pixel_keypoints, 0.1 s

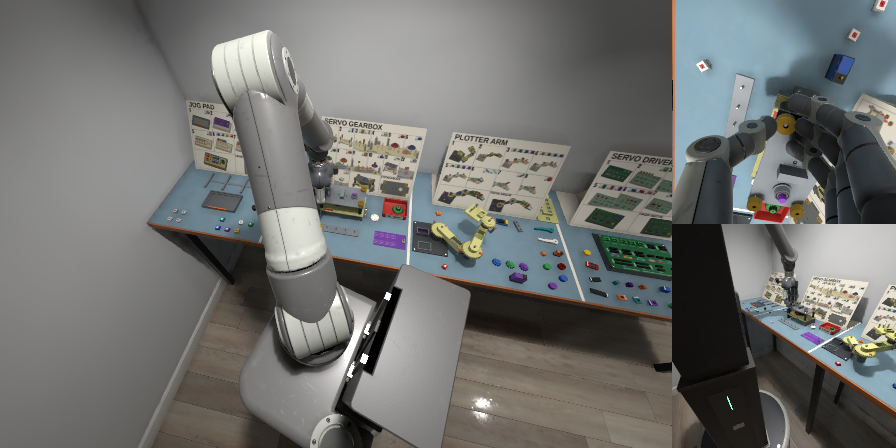R -59 -110 990, -1 53 85, -8 -84 53, 19, tips 0 -20 175, 30 13 176, 0 23 179, -30 14 177. Base. Head -64 56. Camera 874, 0 -56 -83

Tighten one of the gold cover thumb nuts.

R481424500482459505485453496t500507497i500500500m500491498r500500499 B500500500
